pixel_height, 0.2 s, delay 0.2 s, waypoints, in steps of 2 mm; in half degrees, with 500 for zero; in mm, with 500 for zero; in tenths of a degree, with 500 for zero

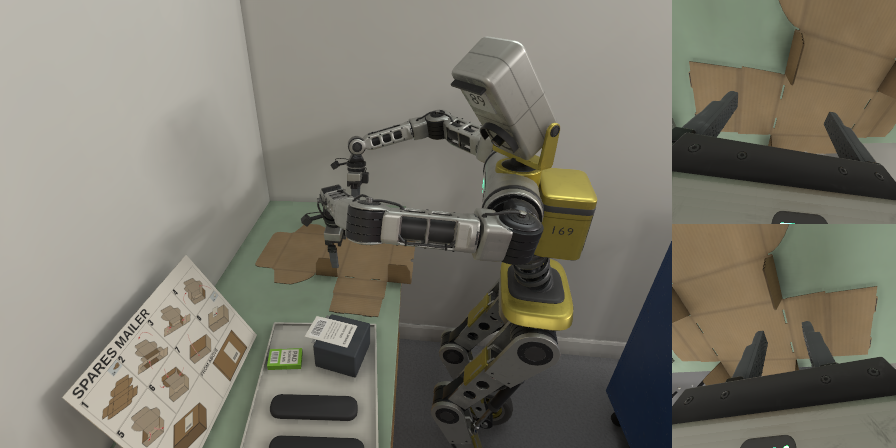R 36 731 1352, -5 98 -20, 20 21 96, 45. L -27 731 1055, 4 98 21, 21 -21 96, 110. Base. Camera 1641, -3 52 86, 100 5 0

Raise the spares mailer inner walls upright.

R371200438513500497565 L349275438486500502500 B500500500
